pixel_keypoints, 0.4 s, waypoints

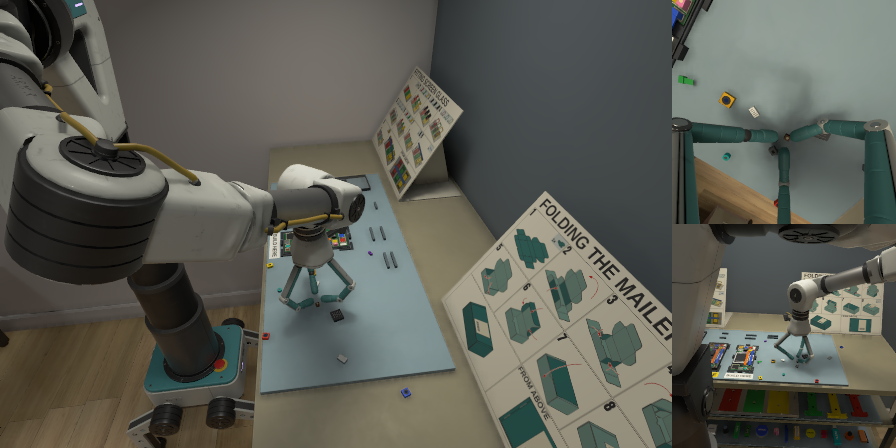R -40 175 804, 4 79 61, 24 59 -78, 18, tips 0 -15 167, 13 8 168, -13 8 167. Base. Camera 633, -4 -79 -61

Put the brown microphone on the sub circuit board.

R476565510478614512483637507t500500500i500500499m500500500 B500500500
